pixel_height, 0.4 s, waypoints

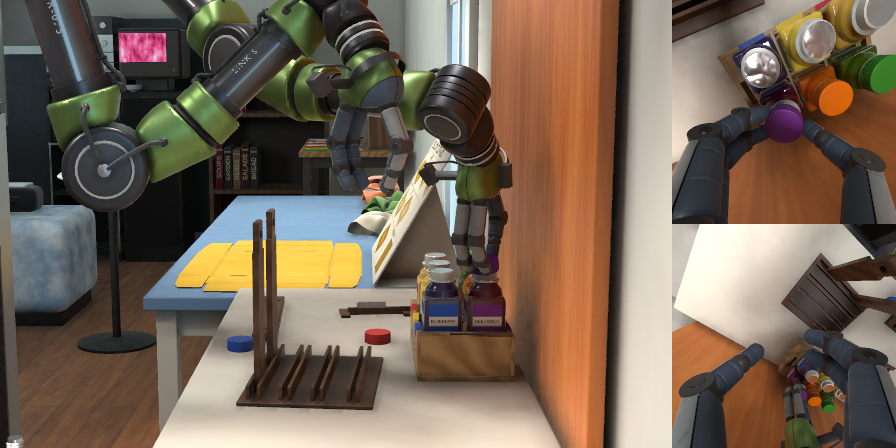R 41 142 1265, 0 100 0, -63 0 78, 41, tips 0 -30 145, 12 28 147, -12 29 146. L 199 267 1419, 7 99 12, 52 -14 84, 29, tips 0 25 144, 12 -22 146, -12 -21 146. Base. Camera 425, 0 15 99, 100 0 0

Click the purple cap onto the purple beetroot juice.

R370178283500500500501t500500500i500499500m500500500 L485258156499500500485t500482495i500516495m500517494 B500500500
